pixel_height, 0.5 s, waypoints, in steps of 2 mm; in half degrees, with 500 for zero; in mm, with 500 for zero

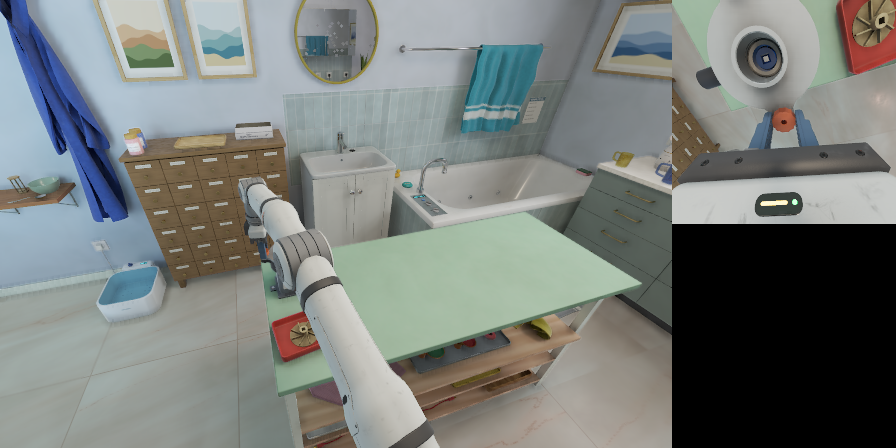R -237 601 739, 0 100 0, 9 0 -100, 29. Camera 1598, 0 55 83, 100 0 0

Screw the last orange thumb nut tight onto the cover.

R263251498500608499492
